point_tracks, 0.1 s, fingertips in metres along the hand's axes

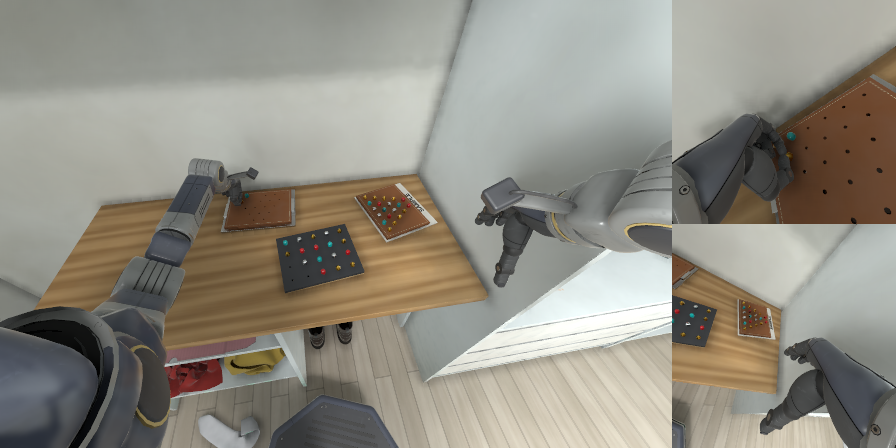R 247 35 399, 0 66 75, 18 -74 65, 96, tips 15 -12 123, 21 106 124, 4 106 125, -13 107 122, -28 104 102. L -328 -77 861, 0 66 75, 19 74 -65, 0, tips 17 -38 105, 20 -52 105, 7 -44 72, -10 -40 64, -22 -39 58. Base. Camera 619, 0 -66 -75
0: (536.4, 186.9, 0.310)
1: (499.9, 277.2, 0.362)
2: (483.2, 218.6, 0.437)
3 thumb: (0.015, -0.012, 0.123)
4 index: (0.021, 0.106, 0.124)
5 middle: (0.004, 0.106, 0.125)
6 ring: (-0.013, 0.107, 0.122)
7 little: (-0.028, 0.104, 0.102)
10: (227.7, 171.8, 0.771)
11: (238.8, 202.4, 0.854)
12: (239.1, 198.4, 0.867)
13 thumb: (0.017, -0.038, 0.105)
14 index: (0.020, -0.052, 0.105)
15 middle: (0.007, -0.044, 0.072)
16 ring: (-0.010, -0.040, 0.064)
17 little: (-0.022, -0.039, 0.058)
base: (0.000, 0.000, 0.000)

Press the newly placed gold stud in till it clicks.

0: (536.6, 186.7, 0.308)
1: (500.0, 277.3, 0.361)
2: (483.3, 218.5, 0.436)
10: (226.8, 168.1, 0.758)
11: (238.0, 200.7, 0.837)
12: (238.5, 194.4, 0.858)
13 thumb: (0.017, -0.028, 0.108)
14 index: (0.018, -0.067, 0.108)
15 middle: (0.007, -0.044, 0.074)
16 ring: (-0.010, -0.040, 0.065)
17 little: (-0.022, -0.040, 0.059)
